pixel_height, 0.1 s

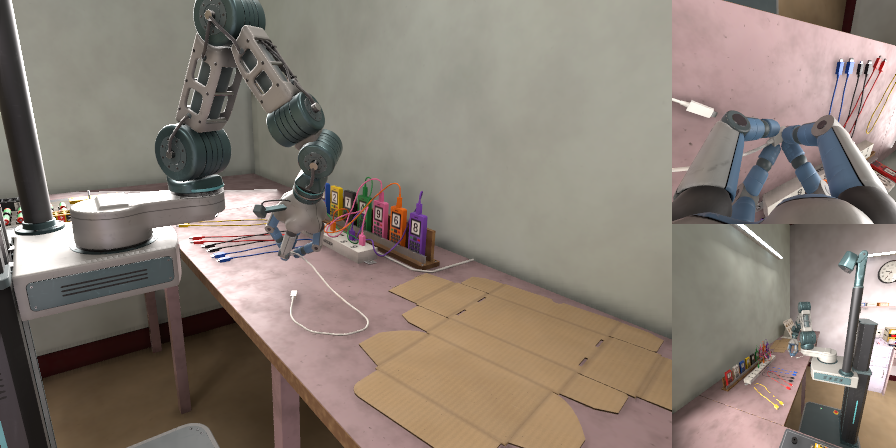R -102 341 915, -29 86 42, 24 -36 90, 10, tips 0 -21 156, 10 0 152, 0 9 152, -20 0 156. Base. Camera 416, 0 30 95, 100 -1 0

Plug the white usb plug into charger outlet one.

R285238083490485493490t500512494i489500493m500489493r520500489 B500500500
